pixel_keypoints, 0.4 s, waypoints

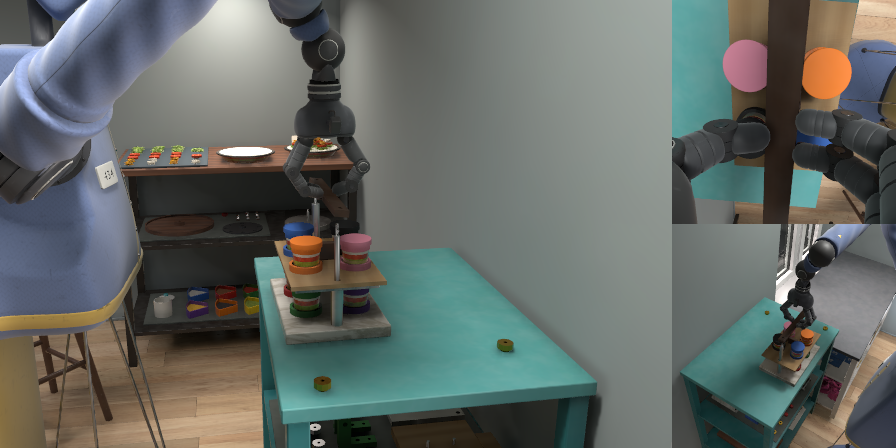R -18 -54 1262, 2 96 28, -98 7 -19, 19, tips 0 -23 159, 15 18 160, -15 18 160. Base. Camera 530, 0 -96 -27

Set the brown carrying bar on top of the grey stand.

R487362500494457500481458502t500520488i500483491m500483491 B500500500
